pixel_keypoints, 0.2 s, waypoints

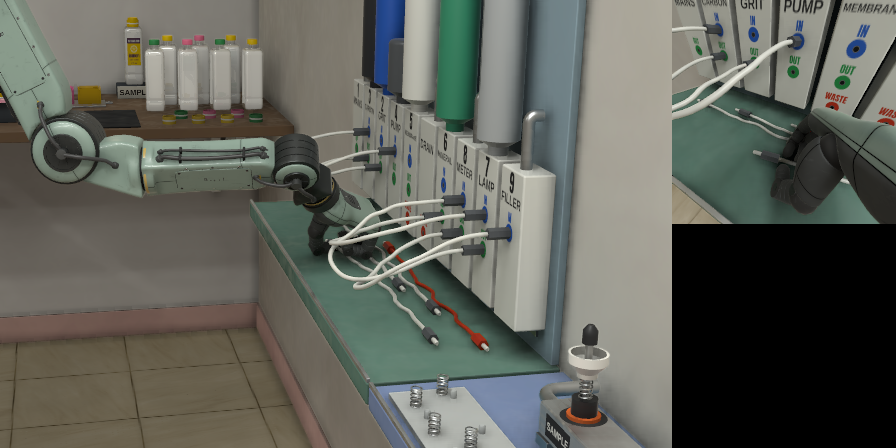R 3 49 1915, -19 73 66, 93 -8 36, 5, tips 22 38 129, 24 73 131, 8 52 89, -13 48 79. Camera 552, 2 -96 -26

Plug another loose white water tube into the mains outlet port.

R515466500495545501507543500t500503500i500495500m500500500r500500500
